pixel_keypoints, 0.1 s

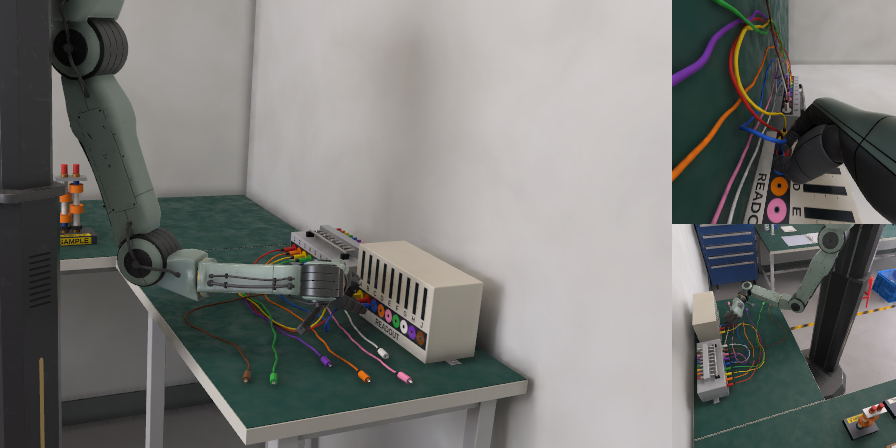R 47 174 1752, 62 48 62, -43 -46 78, 0, tips 21 45 148, 23 71 150, 8 54 75, -14 52 67. Base. Camera 663, 8 -96 -26

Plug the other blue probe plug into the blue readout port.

R486583500523623500519616500t503512496i501488496m500500498r500501499 B500500500
